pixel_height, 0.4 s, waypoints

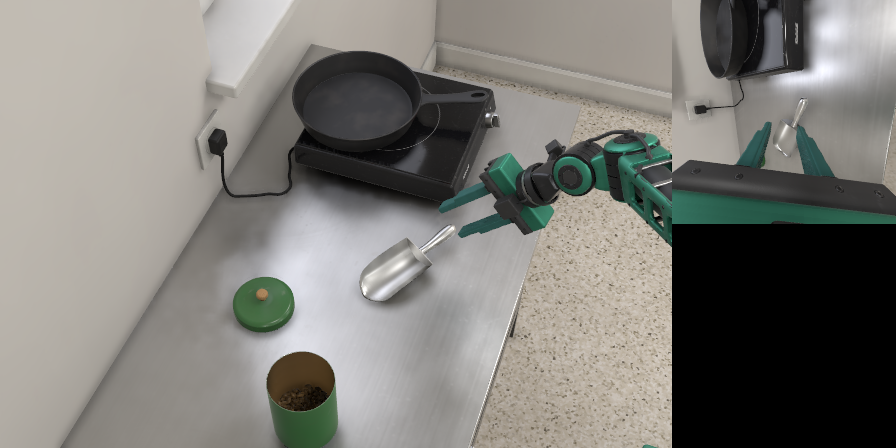R 167 1259 1035, -63 73 26, 60 67 -44, 47. Camera 1377, -3 77 63, 100 4 0

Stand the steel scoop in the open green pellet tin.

R472221084489510502500
